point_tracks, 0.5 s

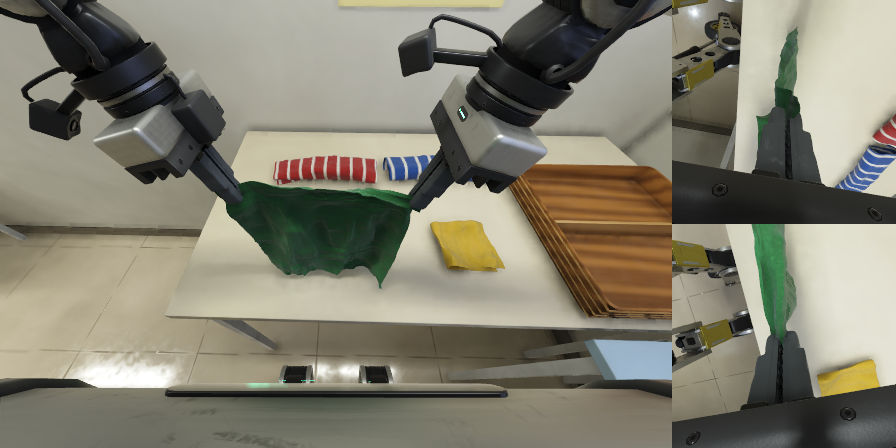R 109 -36 290, -26 55 79, 4 -81 58, 2. L -137 -43 295, 26 57 78, 4 -81 58, 2. Base. Head 0 54. Camera 494, 0 -58 -81
0: (496.3, 105.7, 0.195)
1: (420.9, 201.9, 0.283)
2: (417.9, 189.4, 0.296)
10: (148.3, 99.3, 0.201)
11: (233.7, 184.6, 0.301)
12: (228.5, 196.7, 0.288)
base: (0.000, 0.000, 0.000)
head: (0.002, 0.950)

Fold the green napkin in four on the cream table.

0: (467.9, 125.8, 0.239)
1: (410.3, 203.3, 0.328)
2: (408.2, 193.3, 0.339)
10: (182.2, 119.9, 0.244)
11: (246.8, 188.8, 0.344)
12: (243.1, 198.9, 0.332)
